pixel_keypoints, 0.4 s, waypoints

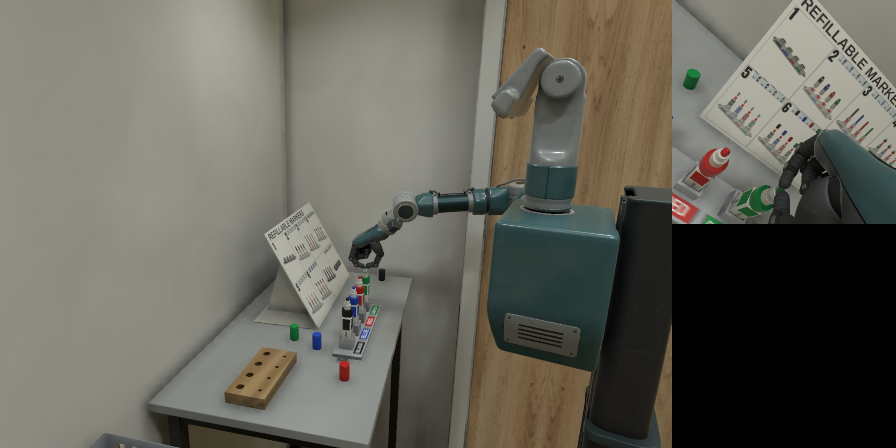R 84 131 1360, -2 95 32, -97 -10 23, 0, tips 18 35 107, 20 53 109, 6 45 63, -10 43 57, -21 42 51. Base. Camera 617, 1 -97 -26

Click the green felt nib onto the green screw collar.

R529516505t501507497i500494496m500500500r499500500l500500500 B500500500
